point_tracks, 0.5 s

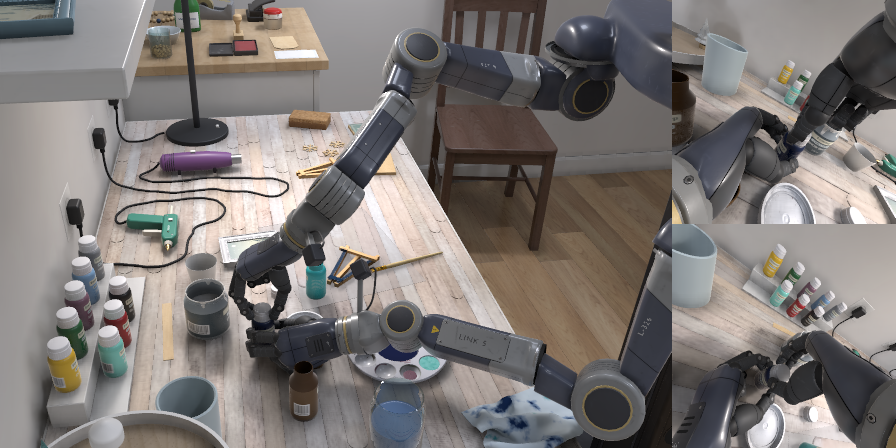R -120 138 1086, -2 85 53, -100 -2 -1, 22, tips 23 28 124, 24 65 125, 6 64 124, -10 42 56, -22 41 51. L -118 177 1104, -67 1 74, 71 -29 65, 30, tips 17 -23 124, 24 -69 125, 6 -67 124, -10 -41 56, -22 -42 51. Camera 768, 2 -85 -53
0: (258.3, 247.0, 1.022)
1: (273.9, 308.7, 1.086)
2: (248.1, 308.1, 1.085)
3: (0.023, 0.028, 0.124)
4: (0.024, 0.065, 0.125)
5: (0.006, 0.064, 0.124)
6: (-0.010, 0.042, 0.056)
7: (-0.022, 0.041, 0.051)
10: (310.6, 339.3, 1.016)
11: (275.0, 324.9, 1.120)
12: (251.7, 336.7, 1.088)
13: (0.017, -0.023, 0.124)
14: (0.024, -0.069, 0.125)
15: (0.006, -0.067, 0.124)
16: (-0.010, -0.041, 0.056)
17: (-0.022, -0.042, 0.051)

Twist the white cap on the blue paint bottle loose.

0: (258.0, 246.1, 1.022)
1: (269.0, 307.4, 1.086)
2: (252.9, 308.4, 1.083)
3: (0.014, 0.053, 0.115)
4: (0.022, 0.051, 0.121)
5: (0.006, 0.054, 0.120)
6: (-0.010, 0.043, 0.056)
7: (-0.022, 0.042, 0.051)
10: (310.3, 339.1, 1.015)
11: (271.2, 326.5, 1.115)
12: (255.7, 334.2, 1.094)
13: (0.019, -0.069, 0.103)
14: (0.021, -0.046, 0.117)
15: (0.006, -0.051, 0.117)
16: (-0.010, -0.042, 0.056)
17: (-0.022, -0.041, 0.051)
